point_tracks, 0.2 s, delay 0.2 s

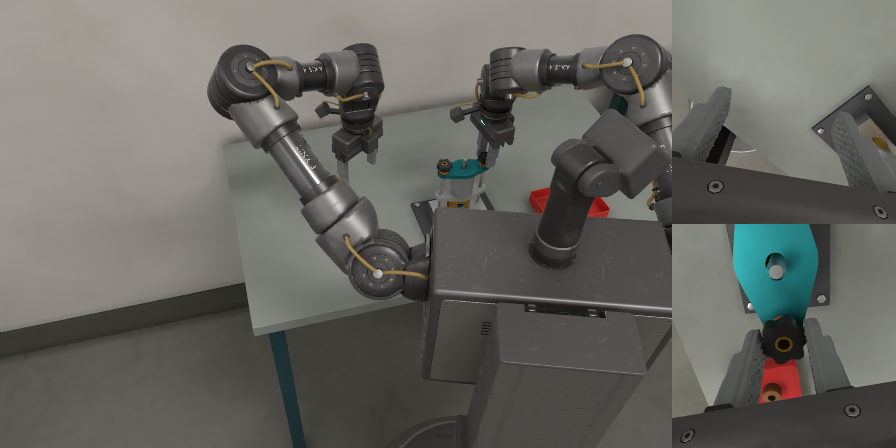R 347 -156 1438, 4 67 74, -34 -69 64, 32. L 49 -122 1372, 3 66 75, 69 -55 46, 80. Base. Camera 1172, -4 -67 -74
0: (492.9, 114.2, 1.348)
1: (490.5, 162.5, 1.421)
2: (479.5, 148.6, 1.454)
10: (356.6, 125.4, 1.283)
11: (372.0, 156.4, 1.395)
12: (341.5, 179.6, 1.349)
base: (0.000, 0.000, 0.000)

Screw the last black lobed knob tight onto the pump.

0: (492.6, 114.2, 1.349)
1: (482.8, 161.4, 1.425)
2: (486.9, 149.7, 1.451)
10: (356.5, 125.4, 1.283)
11: (371.9, 156.5, 1.395)
12: (341.5, 179.6, 1.349)
